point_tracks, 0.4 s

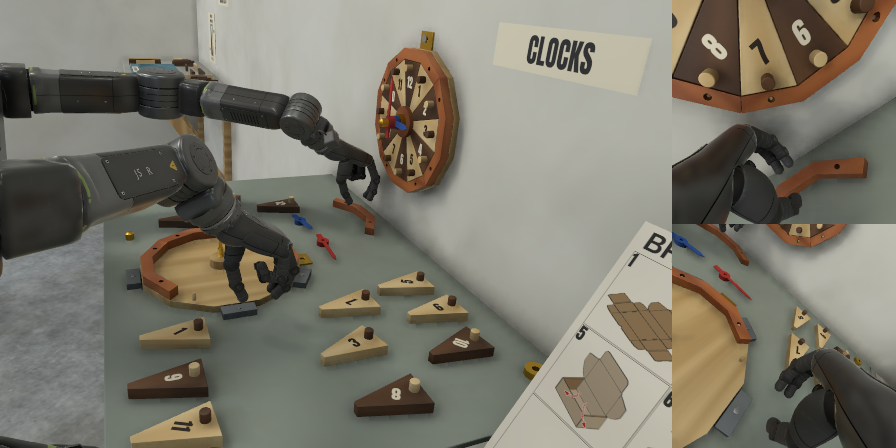R -111 95 778, -5 91 40, 89 -14 43, 31, tips 15 24 124, 24 69 125, 7 69 125, -10 40 66, -22 39 59. L 49 -60 1178, 9 89 45, -91 26 -33, 30, tips 15 -24 124, 24 -69 125, 6 -69 125, -10 -40 66, -21 -39 60. Base. Camera 455, 5 -92 -39
0: (257.5, 212.1, 0.730)
1: (240.7, 292.7, 0.767)
2: (274.5, 285.9, 0.789)
3: (0.015, 0.024, 0.124)
4: (0.024, 0.069, 0.125)
5: (0.007, 0.069, 0.125)
6: (-0.010, 0.040, 0.066)
7: (-0.022, 0.039, 0.059)
10: (353.6, 142.6, 1.123)
11: (347.4, 198.1, 1.169)
12: (367.9, 192.5, 1.186)
13: (0.015, -0.024, 0.124)
14: (0.024, -0.069, 0.125)
15: (0.006, -0.069, 0.125)
16: (-0.010, -0.040, 0.066)
17: (-0.021, -0.039, 0.060)
base: (0.000, 0.000, 0.000)

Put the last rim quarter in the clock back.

0: (230.3, 245.9, 0.620)
1: (211.7, 339.1, 0.655)
2: (251.3, 328.6, 0.680)
7: (-0.021, 0.039, 0.060)
10: (353.3, 142.3, 1.125)
11: (347.4, 197.8, 1.171)
12: (367.9, 192.1, 1.188)
13: (0.015, -0.025, 0.124)
14: (0.024, -0.069, 0.126)
15: (0.006, -0.069, 0.126)
17: (-0.021, -0.039, 0.059)
